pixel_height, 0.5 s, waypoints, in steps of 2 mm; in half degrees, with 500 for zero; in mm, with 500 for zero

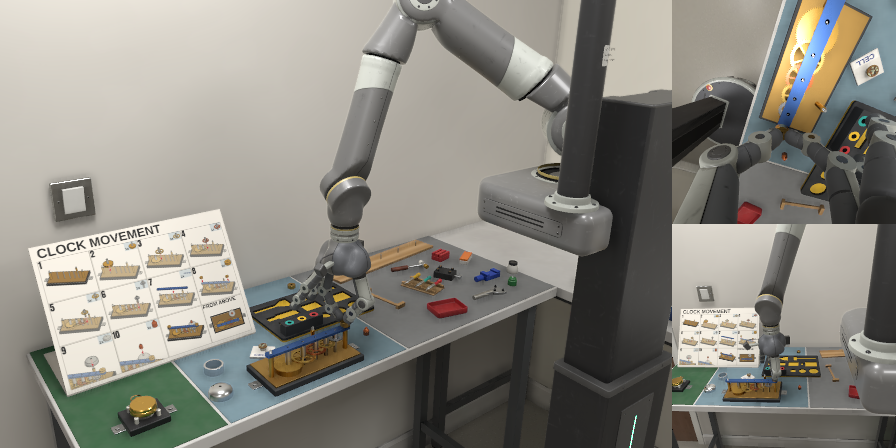R 16 636 1208, -1 100 0, -82 -1 58, 2, tips 0 -14 172, 30 110 168, 0 11 175, -30 110 169. Camera 1599, 0 34 94, 100 0 0

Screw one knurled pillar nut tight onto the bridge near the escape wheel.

R344318475500583500498t500520490i500488506m500465479r500496503
